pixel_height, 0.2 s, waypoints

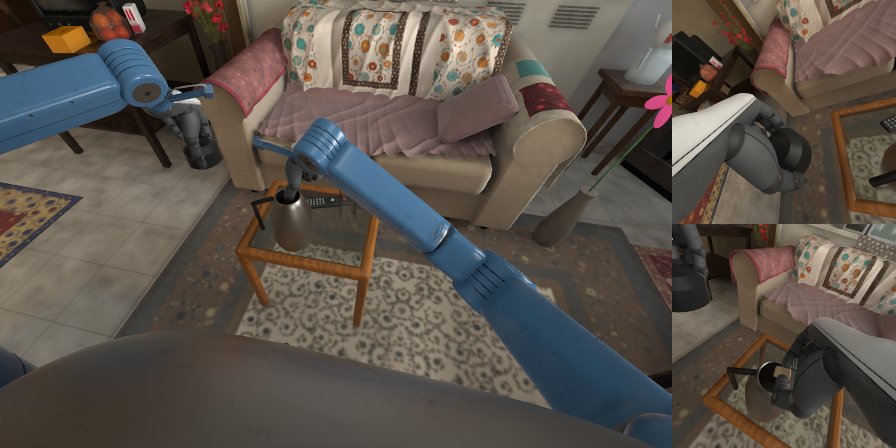R -128 525 578, -36 93 2, 6 0 100, 7, tips 25 45 154, 25 84 156, 9 64 89, -14 60 80, -31 59 73. L -366 444 642, 0 100 0, 22 0 -98, 83, tips 22 -13 177, 30 -117 178, 6 -118 178, -18 -112 172, -39 -127 155. Camera 764, 0 76 65, 100 0 0

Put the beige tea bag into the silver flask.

R283194211500500501493t500504498i501497498m500500500r500500500l501500500 L203149321500501500486t502465495i499519498m501512498r500500500l500500500
